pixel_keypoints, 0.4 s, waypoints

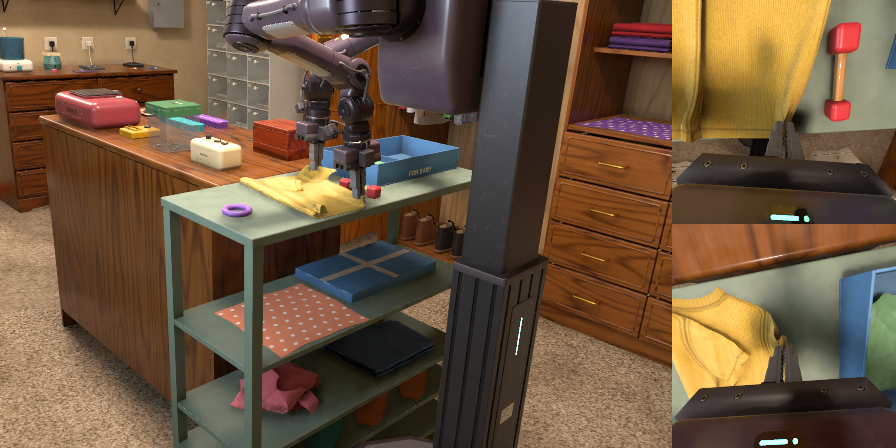R -55 -159 1725, -5 95 32, 76 -17 62, 3. L 55 -76 1537, 5 92 40, 76 -29 58, 4. Base. Camera 1362, 5 -94 -33

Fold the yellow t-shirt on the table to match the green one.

R474335488471402490474401487 L516380495525447498515454496 B500500500
